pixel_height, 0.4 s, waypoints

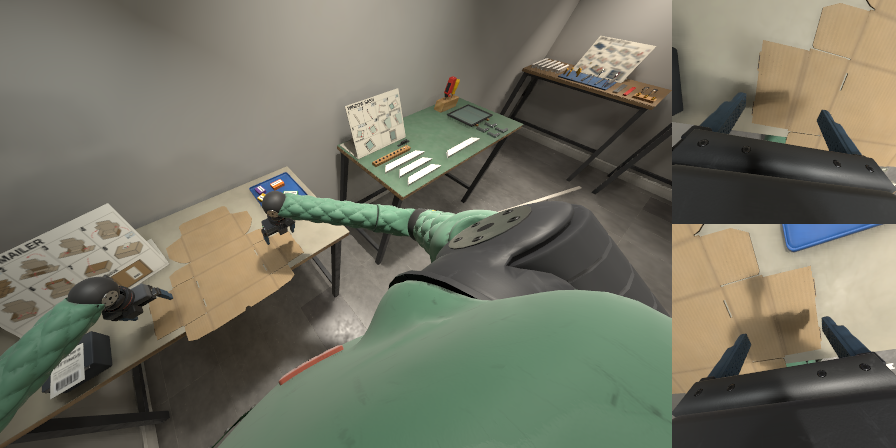R -227 757 531, -13 99 8, 81 6 59, 100. L -606 754 240, -5 98 18, 80 -7 59, 100. Base. Camera 844, 0 79 62, 100 0 0

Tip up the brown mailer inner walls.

R285232093502500503500 L151306090 B500500500
